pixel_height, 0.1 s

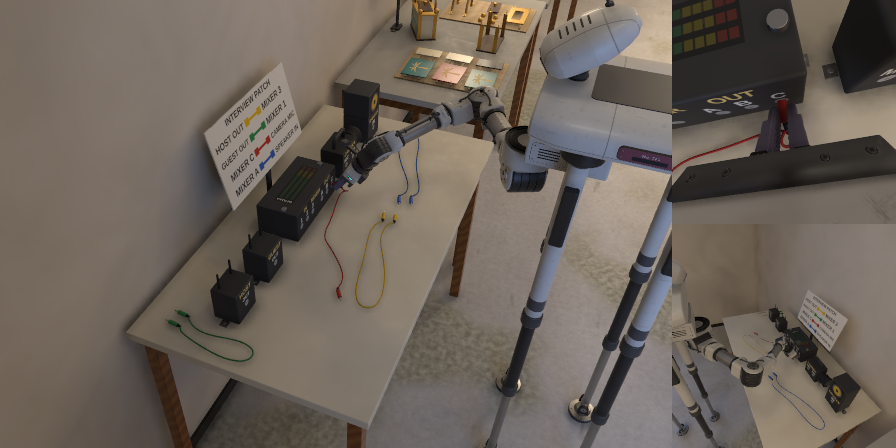R 6 1310 1722, -56 79 25, 40 -1 92, 11. Base. Camera 1361, 0 65 76, 100 0 0

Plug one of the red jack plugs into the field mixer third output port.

R337184052500500501491 B500500500
